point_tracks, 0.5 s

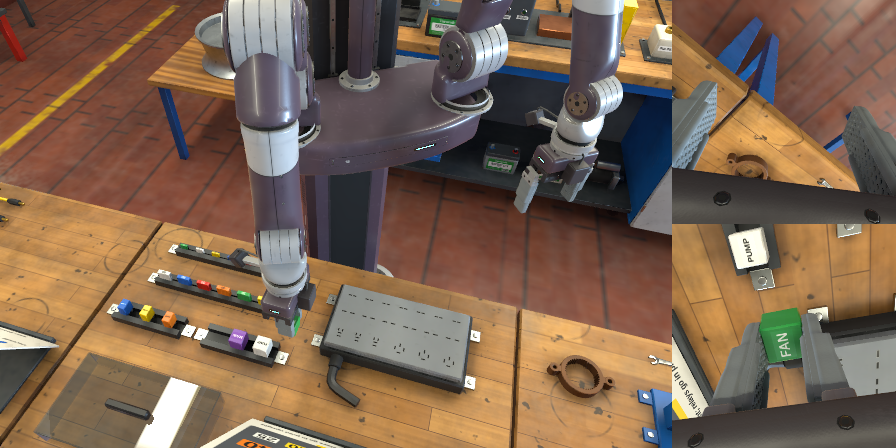R -82 172 837, -1 67 75, 29 -71 64, 27. L 401 -50 905, 0 67 75, 96 -21 19, 94. Base. Camera 855, 0 -67 -74
0: (284.5, 281.3, 0.748)
1: (284.2, 331.5, 0.822)
2: (293.6, 309.1, 0.852)
10: (567.2, 148.1, 0.816)
11: (569.8, 191.2, 0.916)
12: (518.0, 203.3, 0.894)
base: (0.000, 0.000, 0.000)

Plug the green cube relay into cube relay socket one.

0: (365.4, 292.8, 0.735)
1: (360.6, 336.0, 0.818)
2: (363.6, 326.1, 0.831)
10: (567.3, 147.9, 0.816)
11: (569.7, 191.1, 0.917)
12: (518.0, 203.1, 0.894)
